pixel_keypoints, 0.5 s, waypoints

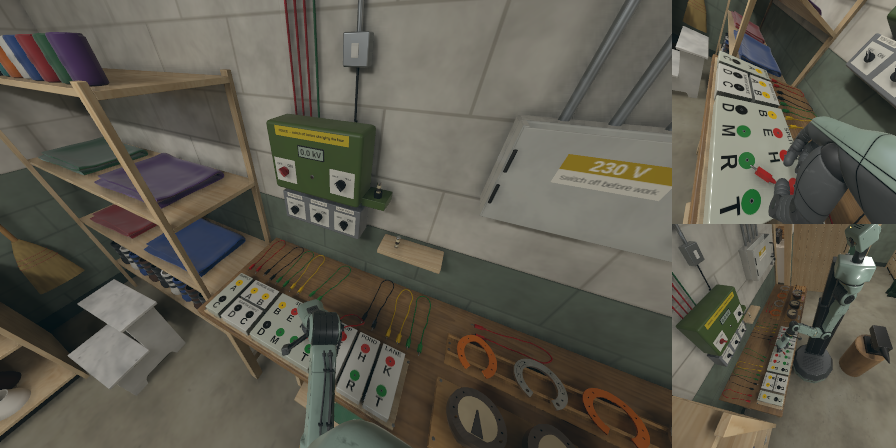R -87 360 756, 2 78 62, -36 -57 74, 11, tips 22 35 129, 23 77 131, 8 52 89, -14 48 80. Base. Head -62 38. Camera 839, 0 -79 -62

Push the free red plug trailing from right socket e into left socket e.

R467639531472675524469659532i500500500m500500500r500500499 B500500500
